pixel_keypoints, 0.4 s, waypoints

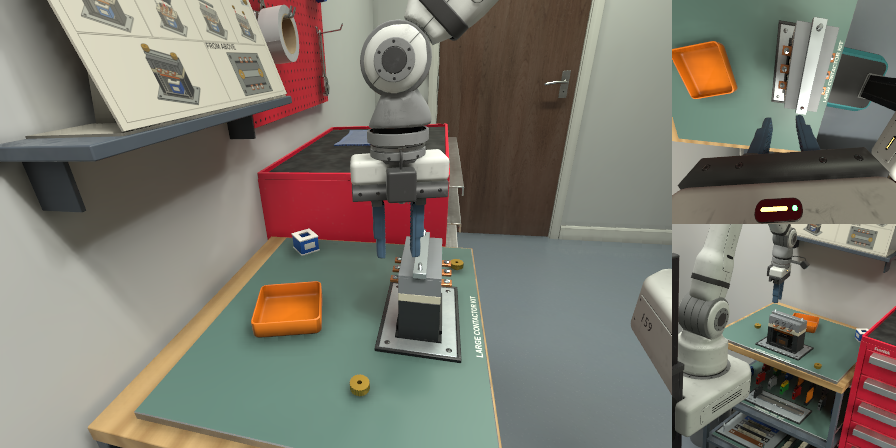R 81 30 470, 7 91 40, 100 -5 -7, 33. Base. Camera 1199, -7 -91 -40

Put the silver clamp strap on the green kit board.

R587401637567518633604522613
